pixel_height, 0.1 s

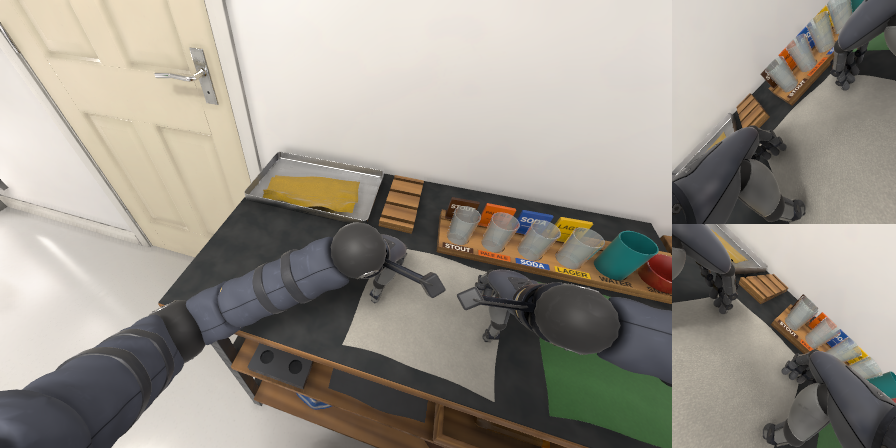R 271 501 263, 1 100 1, 21 -2 98, 73, tips 15 3 124, 21 91 125, 3 91 125, -13 92 122, -27 92 108. L 99 501 333, 1 100 1, -53 1 -85, 74, tips 15 -2 124, 21 -91 125, 4 -91 125, -13 -92 121, -28 -92 108. Base. Head 7 46. Camera 522, 0 72 70, 100 0 0

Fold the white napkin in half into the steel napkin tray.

R483312017500500500499t500500500i500499500m500499500r500500500l500501500 L384280018500500500501t500500500i500501500m500500500r500500500l500499500 B500500500
